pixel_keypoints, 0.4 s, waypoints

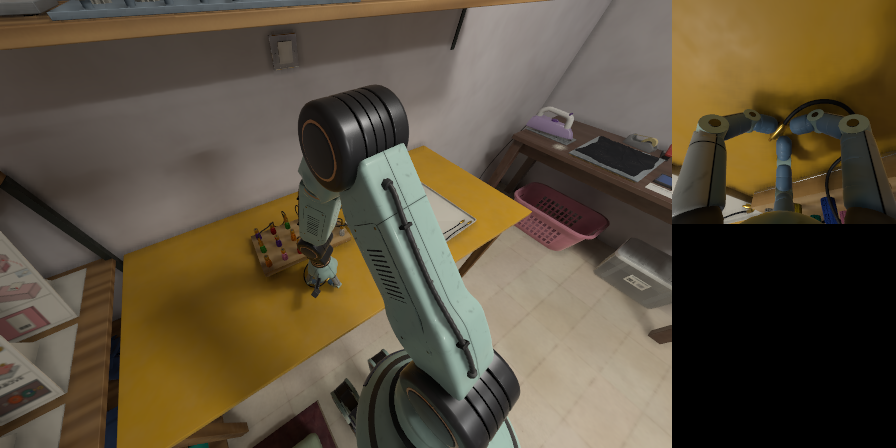R -33 193 778, 8 59 80, -77 -48 43, 17, tips 0 -17 133, 14 8 132, -15 9 133. Base. Head -34 49. Camera 713, 0 -66 -75

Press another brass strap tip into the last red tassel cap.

R485558501493585503487577498t500506500i496498501m505497500 B500500500 E500500
